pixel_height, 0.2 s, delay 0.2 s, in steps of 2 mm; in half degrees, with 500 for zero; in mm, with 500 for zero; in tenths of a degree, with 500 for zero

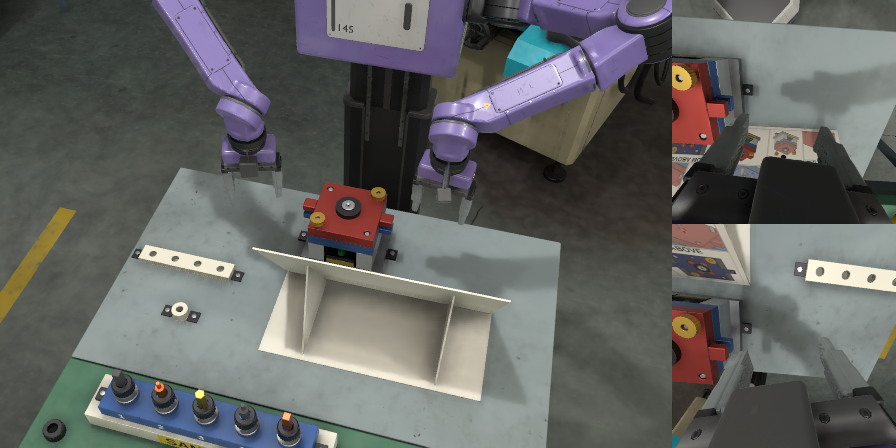R -158 983 916, 1 100 0, -100 1 -4, 80. L 198 982 864, 0 100 0, 93 0 -38, 80. Base. Camera 1975, 0 77 64, 100 0 0

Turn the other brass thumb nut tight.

R253188496500500500500 L440209496500500499500 B500500500
